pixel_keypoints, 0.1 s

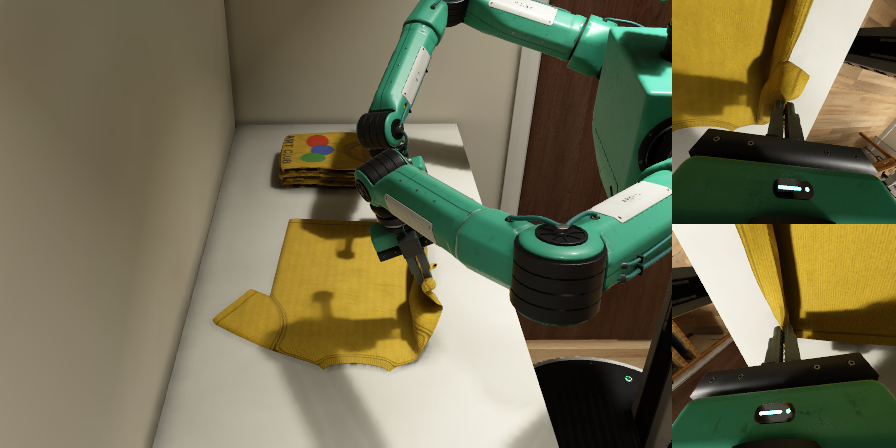R 161 -16 1525, 36 79 49, -93 27 24, 3. L 149 88 1254, 36 77 53, 93 -34 -13, 4. Base. Camera 862, -1 -84 -54

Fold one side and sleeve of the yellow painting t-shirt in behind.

R552416500577484500570488499 L549492504580571500569576501 B500500500
